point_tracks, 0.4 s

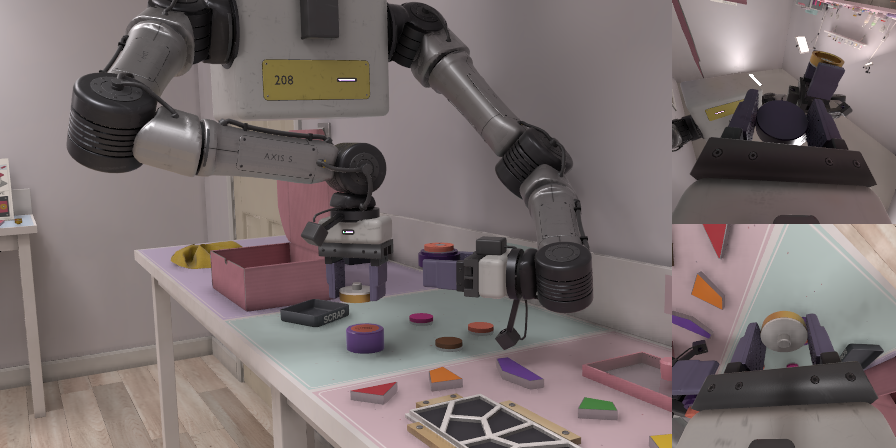R 31 93 1011, 3 99 13, -92 -2 40, 51. L 150 65 1017, -89 -3 46, -46 13 -88, 58. Base. Camera 1165, -3 -99 -13
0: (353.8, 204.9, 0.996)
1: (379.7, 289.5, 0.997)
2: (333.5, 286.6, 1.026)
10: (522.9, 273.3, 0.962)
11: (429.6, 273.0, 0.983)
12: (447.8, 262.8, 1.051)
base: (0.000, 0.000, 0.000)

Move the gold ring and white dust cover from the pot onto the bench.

0: (337.4, 258.9, 1.004)
1: (359.9, 342.5, 1.007)
2: (320.8, 338.7, 1.032)
10: (523.0, 273.3, 0.962)
11: (430.8, 272.2, 0.987)
12: (446.7, 263.3, 1.047)
